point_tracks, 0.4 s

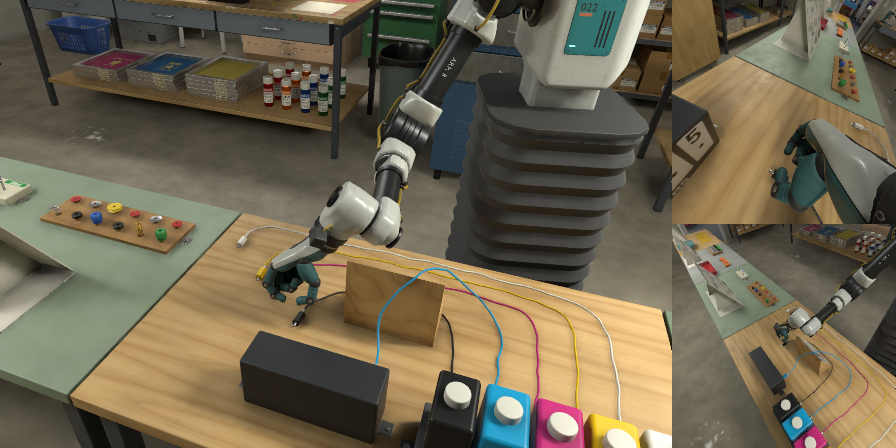R -82 150 932, -2 96 29, -94 -12 32, 10, tips 17 29 106, 17 65 108, 6 43 74, -10 40 66, -21 39 60. Base. Camera 703, 3 -82 -56
0: (290.5, 242.7, 0.898)
1: (298.2, 304.9, 0.927)
2: (283.6, 302.3, 0.937)
3: (0.017, 0.029, 0.106)
4: (0.017, 0.065, 0.108)
5: (0.006, 0.043, 0.074)
6: (-0.010, 0.040, 0.066)
7: (-0.021, 0.039, 0.060)
base: (0.000, 0.000, 0.000)

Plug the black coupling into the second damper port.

0: (308.5, 237.7, 0.936)
1: (310.7, 297.1, 0.969)
2: (295.9, 294.1, 0.975)
